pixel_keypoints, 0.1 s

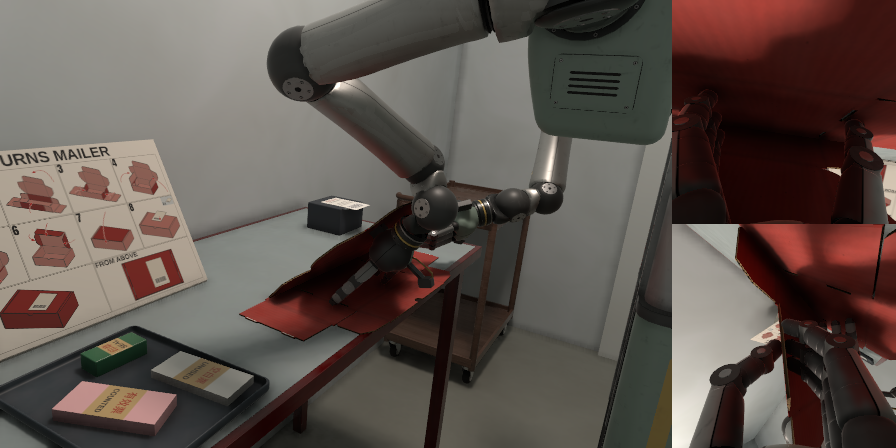R 167 14 1131, -97 24 -4, 22 81 -55, 0, tips 0 -9 145, 23 6 147, 0 6 146, -23 7 146. L 46 115 997, -51 61 60, -57 27 -77, 126, tips 0 76 145, 23 -74 146, 0 -74 147, -23 -74 147. Base. Camera 407, 6 -96 -28

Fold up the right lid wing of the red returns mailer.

R619473503567494504571504503t500510496i500489494m500494497r500496499 L557538504499612500539574502t500499500i500514504 B500500500
